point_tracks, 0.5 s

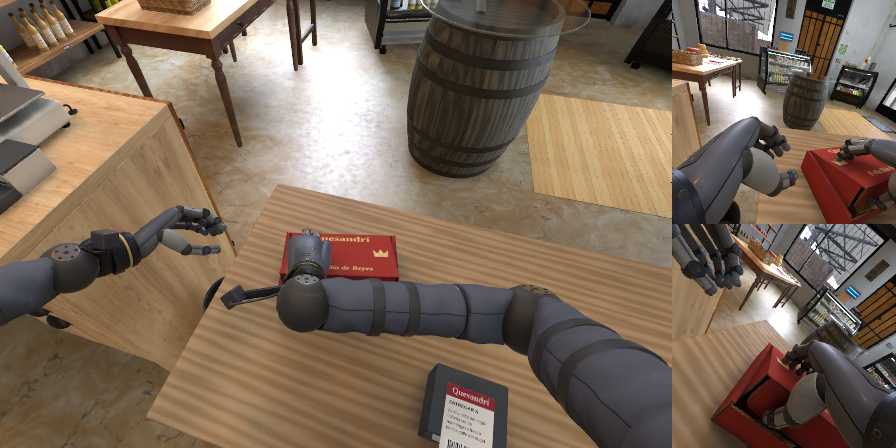R -65 87 651, -1 40 92, -6 -91 40, 75, tips 16 1 125, 21 91 125, 4 91 125, -13 86 121, -27 87 110. L -229 27 628, 77 31 56, -1 88 -47, 28, tips 15 -26 124, 21 -69 125, 4 -68 125, -13 -69 121, -28 -71 109. Base. Head 0 52. Camera 1480, 0 -61 -79
0: (296.2, 246.7, 0.541)
1: (302.6, 290.9, 0.632)
2: (301.6, 244.4, 0.670)
3: (0.016, 0.001, 0.125)
4: (0.021, 0.091, 0.125)
5: (0.004, 0.091, 0.125)
6: (-0.013, 0.086, 0.121)
7: (-0.027, 0.087, 0.110)
10: (146.3, 217.0, 0.561)
11: (212.6, 248.5, 0.617)
12: (217.2, 225.9, 0.639)
13: (0.015, -0.026, 0.124)
14: (0.021, -0.069, 0.125)
15: (0.004, -0.068, 0.125)
16: (-0.013, -0.069, 0.121)
17: (-0.028, -0.071, 0.109)
base: (0.000, 0.000, 0.000)
head: (-0.001, 0.909)

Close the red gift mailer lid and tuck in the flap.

0: (300.5, 241.6, 0.553)
1: (306.1, 292.9, 0.631)
2: (305.4, 248.2, 0.680)
3: (0.016, 0.000, 0.125)
4: (0.021, 0.093, 0.125)
5: (0.004, 0.092, 0.125)
6: (-0.013, 0.087, 0.121)
7: (-0.027, 0.088, 0.110)
10: (146.6, 216.8, 0.561)
11: (212.8, 248.4, 0.617)
12: (217.4, 225.7, 0.640)
16: (-0.013, -0.068, 0.121)
head: (0.002, 0.908)
